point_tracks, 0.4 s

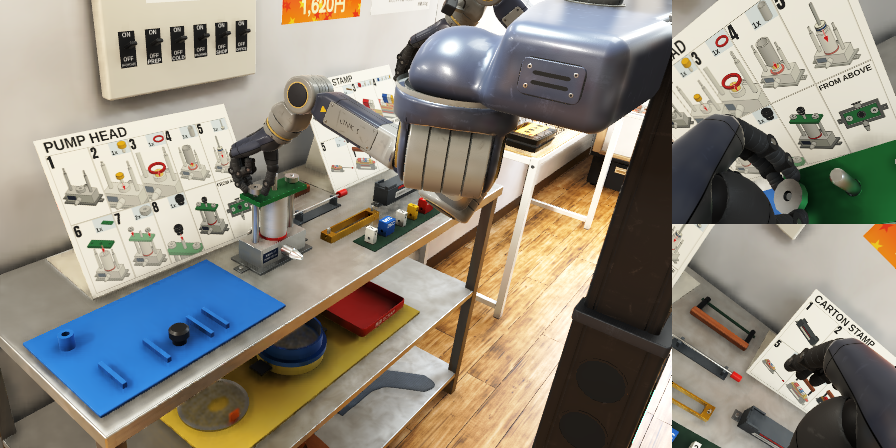R 184 -308 1254, -7 89 46, -78 -34 53, 96, tips 15 -12 123, 21 106 124, 4 106 125, -13 107 122, -28 104 102. L -159 -74 1146, -7 88 46, 92 24 -32, 22, tips 15 -26 125, 23 -62 126, 6 -63 126, -10 -42 56, -22 -42 51. Base. Camera 643, 7 -88 -46
0: (428.4, 22.0, 1.199)
1: (443.8, 85.9, 1.223)
2: (397.8, 74.7, 1.285)
3: (0.015, -0.012, 0.123)
4: (0.021, 0.106, 0.124)
5: (0.004, 0.106, 0.125)
6: (-0.013, 0.107, 0.122)
7: (-0.028, 0.104, 0.102)
10: (254.5, 126.9, 1.091)
11: (263.3, 187.7, 1.140)
12: (244.9, 183.1, 1.153)
13: (0.015, -0.026, 0.125)
14: (0.023, -0.062, 0.126)
15: (0.006, -0.063, 0.126)
16: (-0.010, -0.042, 0.056)
17: (-0.022, -0.042, 0.051)
base: (0.000, 0.000, 0.000)

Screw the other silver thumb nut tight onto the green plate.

0: (428.1, 22.0, 1.199)
1: (443.6, 85.9, 1.223)
2: (397.6, 74.8, 1.285)
10: (254.8, 126.9, 1.091)
11: (258.5, 187.4, 1.139)
12: (249.0, 183.2, 1.153)
13: (0.014, -0.039, 0.122)
14: (0.023, -0.057, 0.124)
15: (0.005, -0.056, 0.124)
16: (-0.011, -0.042, 0.056)
17: (-0.021, -0.042, 0.051)
